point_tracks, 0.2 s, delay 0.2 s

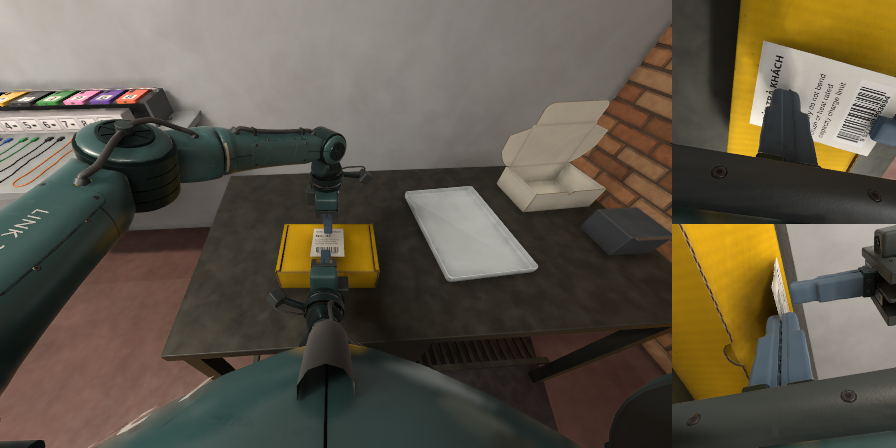R -23 72 549, -1 -53 85, 0 -85 -53, 0. L -20 9 613, 0 77 64, 0 64 -77, 0. Base. Head -2 46. Camera 549, 0 -69 -72
0: (323.3, 298.2, 0.447)
1: (324.8, 259.2, 0.554)
2: (324.6, 252.1, 0.544)
10: (326.2, 184.7, 0.536)
11: (327.0, 229.5, 0.605)
12: (327.2, 224.2, 0.620)
base: (0.000, 0.000, 0.000)
head: (-0.028, 0.805)

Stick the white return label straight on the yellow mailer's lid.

0: (323.5, 301.7, 0.457)
1: (324.9, 262.7, 0.564)
2: (324.7, 255.8, 0.554)
10: (326.2, 192.2, 0.551)
11: (327.0, 235.0, 0.620)
12: (327.2, 229.7, 0.636)
